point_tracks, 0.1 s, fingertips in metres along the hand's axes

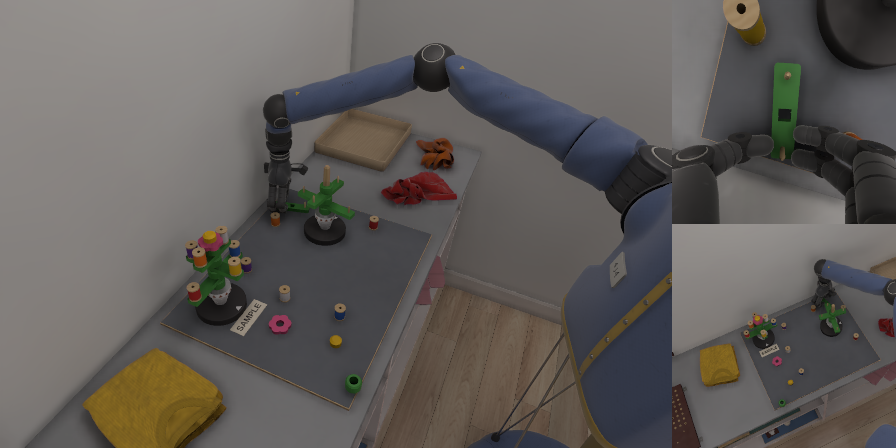R -177 -62 1554, -4 77 64, -14 63 -76, 21, tips 0 -24 158, 15 20 160, -15 20 160. Base. Camera 987, 4 -76 -65
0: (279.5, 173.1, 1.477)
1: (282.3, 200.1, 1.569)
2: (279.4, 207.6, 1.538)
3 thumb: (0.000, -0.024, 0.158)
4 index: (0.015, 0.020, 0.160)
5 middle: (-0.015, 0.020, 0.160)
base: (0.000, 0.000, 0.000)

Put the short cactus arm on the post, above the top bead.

0: (279.4, 171.5, 1.474)
1: (281.7, 200.0, 1.560)
2: (279.8, 204.8, 1.540)
3 thumb: (0.000, -0.015, 0.154)
4 index: (0.015, 0.013, 0.157)
5 middle: (-0.015, 0.012, 0.157)
